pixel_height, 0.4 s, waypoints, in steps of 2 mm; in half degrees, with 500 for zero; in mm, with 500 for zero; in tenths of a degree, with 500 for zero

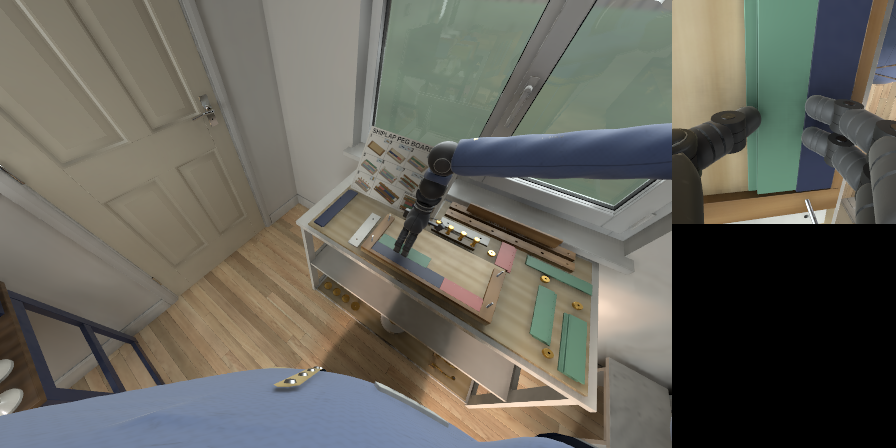R 258 702 481, -12 98 -15, -60 -19 -78, 37, tips 0 -32 178, 15 27 178, -15 27 178. Base. Camera 1506, 0 76 65, 100 0 0

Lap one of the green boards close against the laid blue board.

R413242413499500500485t500511497i500493499m500493498 B500500500
